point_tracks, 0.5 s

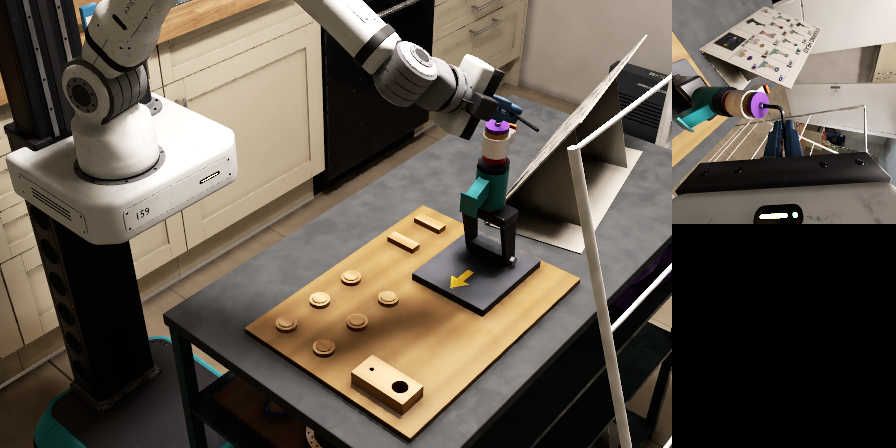R 268 -171 1315, 78 16 61, 42 -85 -32, 4. Base. Camera 969, -2 -81 -58
0: (455.4, 92.3, 1.242)
1: (505.6, 119.0, 1.318)
2: (513.2, 104.9, 1.311)
base: (0.000, 0.000, 0.000)

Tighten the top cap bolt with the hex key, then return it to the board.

0: (447.5, 89.0, 1.253)
1: (502.9, 118.3, 1.319)
2: (509.8, 107.0, 1.312)
